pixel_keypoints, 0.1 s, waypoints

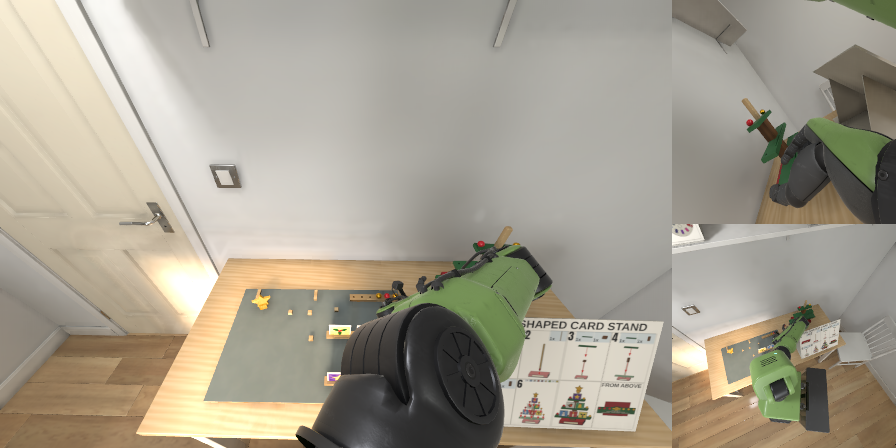R 308 182 717, 32 -32 89, 95 11 -30, 19, tips 15 23 125, 16 71 126, 6 43 74, -10 40 66. Base. Head -60 39. Camera 766, 0 -78 -63

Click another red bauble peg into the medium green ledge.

R591618581586590570595594573t500500500i500500500m500500500r500500500 B500500500 E500500
